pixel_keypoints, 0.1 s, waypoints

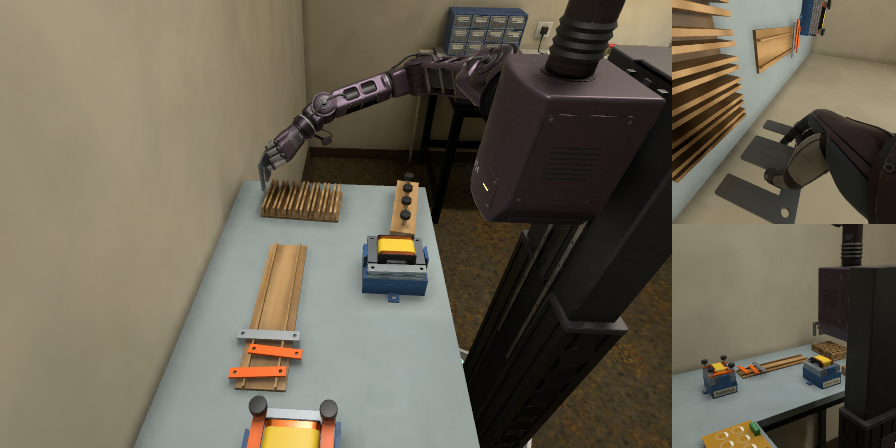R -176 -157 984, -81 38 44, -10 66 -75, 22, tips 14 15 104, 13 62 106, 6 36 55, -8 33 50, -18 33 45. Base. Camera 662, 1 -75 -66

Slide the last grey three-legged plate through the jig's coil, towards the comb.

R466353472431384468429392479t500516497i501484497m500500499r500500499l500501498 B500500500
